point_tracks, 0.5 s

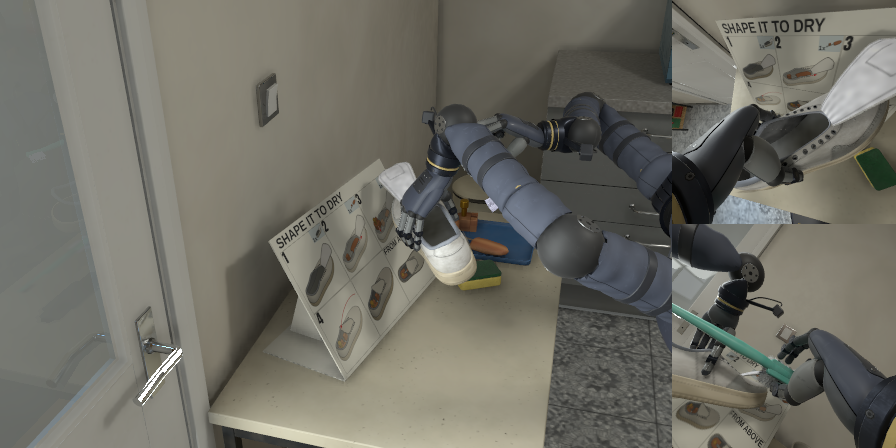R 279 -136 1458, -80 57 20, -59 -70 -39, 38, tips 15 20 124, 23 73 126, 6 73 125, -10 43 56, -22 41 51. L 185 5 1399, 38 69 61, 88 -47 -1, 79, tips 16 -2 124, 21 -99 126, 4 -93 126, -13 -93 122, -28 -95 107. Camera 905, -4 -88 -47
0: (526.6, 118.8, 1.435)
1: (482.8, 165.4, 1.470)
2: (467.7, 144.0, 1.447)
3: (0.015, 0.020, 0.124)
4: (0.023, 0.073, 0.126)
5: (0.006, 0.073, 0.125)
6: (-0.010, 0.043, 0.056)
7: (-0.022, 0.041, 0.051)
10: (411.9, 179.9, 1.326)
11: (454.7, 213.5, 1.399)
12: (408.8, 238.0, 1.400)
13: (0.016, -0.002, 0.124)
14: (0.021, -0.099, 0.126)
15: (0.004, -0.093, 0.126)
16: (-0.013, -0.093, 0.122)
17: (-0.028, -0.095, 0.107)

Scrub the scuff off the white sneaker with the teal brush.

0: (563.8, 146.7, 1.319)
1: (506.7, 184.7, 1.364)
2: (497.7, 168.3, 1.341)
3: (0.018, 0.053, 0.113)
4: (0.022, 0.054, 0.121)
5: (0.005, 0.056, 0.119)
7: (-0.021, 0.041, 0.051)
10: (411.9, 179.4, 1.325)
11: (451.4, 214.8, 1.398)
12: (412.2, 235.7, 1.399)
13: (0.017, -0.044, 0.118)
14: (0.020, -0.088, 0.128)
15: (0.006, -0.080, 0.125)
16: (-0.013, -0.089, 0.122)
